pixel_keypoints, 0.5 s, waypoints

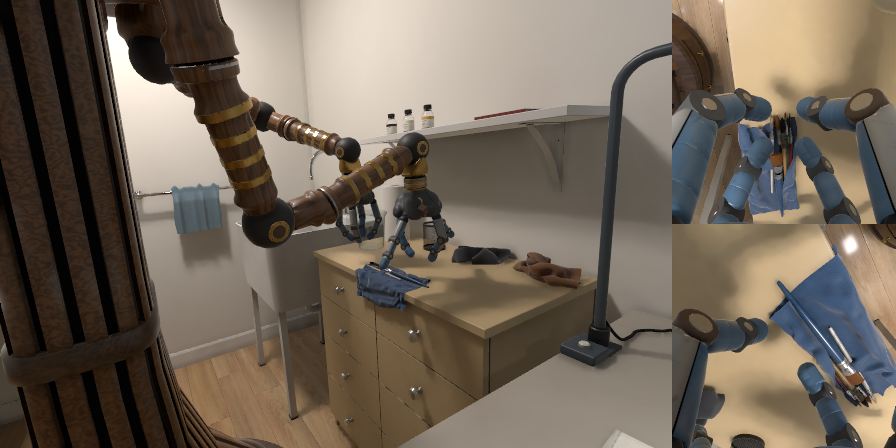R 233 80 928, 13 96 24, -62 -10 78, 48, tips 0 -34 179, 146 0 158, 0 34 179, -143 0 160. L 83 38 1137, 16 96 22, 26 -26 93, 40, tips 0 30 179, 30 0 179, 0 -30 179, -30 0 178. Base. Camera 494, -7 -98 -18

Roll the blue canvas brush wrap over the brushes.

R577490523591556515570548524t500500500i501500500m500500500r496500496 L518463500525511504522520496t500500500i501501500m500501500r500500500 B500500500
